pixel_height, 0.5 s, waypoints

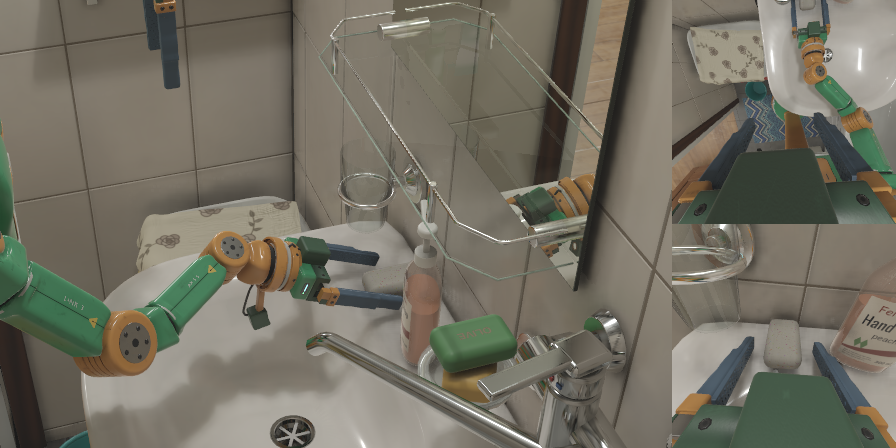R 73 985 1116, 87 40 29, 31 1 -95, 80. L -190 658 1128, 0 100 0, 32 0 -95, 80. Camera 1008, 1 62 78, 100 -1 0

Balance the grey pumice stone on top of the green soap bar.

R394281014500501501500 L162057350500500500500
